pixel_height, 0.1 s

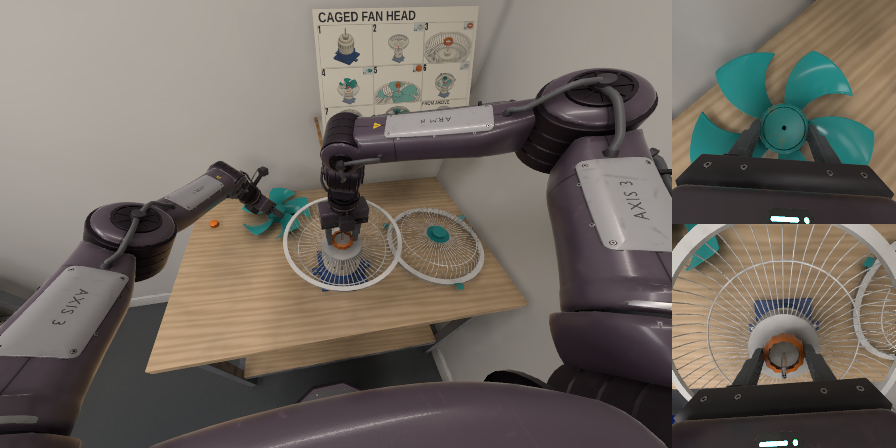R 17 472 362, 0 100 0, 98 0 20, 58. L -228 595 583, 31 88 37, 76 0 -64, 65. Base. Head -10 49. Camera 631, 0 76 66, 100 0 0

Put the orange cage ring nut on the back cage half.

R341237158500502500514 L273209036500500500490 B500500500
